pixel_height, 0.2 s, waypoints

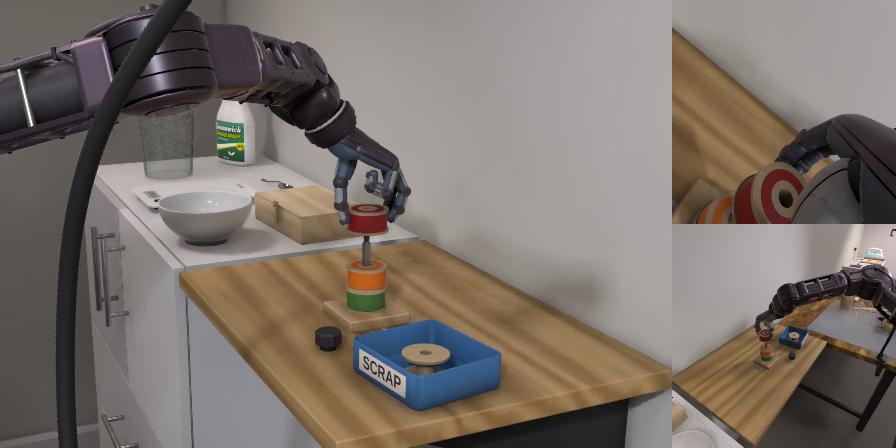R 41 301 1148, 1 100 0, 94 -1 33, 44, tips 13 9 105, 20 65 105, 5 66 106, -9 35 47, -18 35 43. Base. Camera 439, 0 26 96, 100 0 0

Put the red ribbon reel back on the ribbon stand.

R367216134500500500485t501513498i500494500m500493499r500500500l500500500
